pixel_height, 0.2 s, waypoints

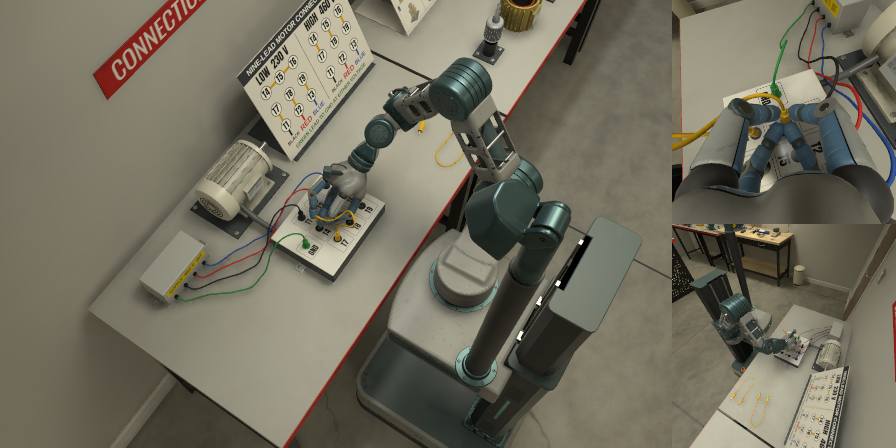R -99 1450 764, -55 68 -49, -3 57 82, 12, tips 0 -19 157, 21 0 157, 0 12 154, -13 0 154. Base. Camera 1539, -4 89 46, 100 5 0

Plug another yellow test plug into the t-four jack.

R321218084500501499488t500505498i491500496m500499500r500500500 B500500500
